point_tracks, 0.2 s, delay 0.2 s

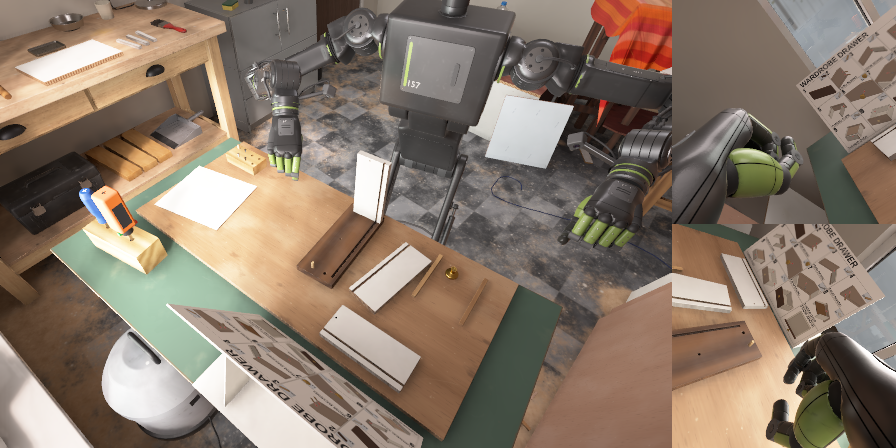R -98 -120 887, -1 72 70, 5 70 -72, 9, tips 17 30 106, 18 64 107, 6 43 74, -10 40 66, -21 39 59. L 398 48 624, -34 86 38, 55 -14 82, 0, tips 35 -65 102, 20 -42 64, 5 -40 64, -10 -38 59, -22 -38 55. Base. Camera 1594, 1 -67 -74
0: (290.9, 129.0, 0.803)
1: (294.6, 169.9, 0.897)
2: (294.3, 177.1, 0.877)
3: (0.017, 0.030, 0.106)
4: (0.018, 0.064, 0.107)
5: (0.006, 0.043, 0.074)
6: (-0.010, 0.040, 0.066)
7: (-0.021, 0.039, 0.059)
10: (613.3, 187.8, 0.578)
11: (569.2, 250.0, 0.632)
12: (568.9, 252.4, 0.616)
13: (0.035, -0.065, 0.102)
14: (0.020, -0.042, 0.064)
15: (0.005, -0.040, 0.064)
16: (-0.010, -0.038, 0.059)
17: (-0.022, -0.038, 0.055)
base: (0.000, 0.000, 0.000)

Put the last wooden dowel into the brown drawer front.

0: (281.3, 88.6, 0.809)
1: (286.4, 133.0, 0.904)
2: (285.0, 139.4, 0.884)
5: (0.006, 0.044, 0.073)
6: (-0.010, 0.040, 0.065)
7: (-0.021, 0.039, 0.060)
10: (613.1, 187.6, 0.578)
11: (569.1, 249.8, 0.632)
12: (568.7, 252.2, 0.616)
14: (0.021, -0.042, 0.064)
17: (-0.021, -0.037, 0.055)
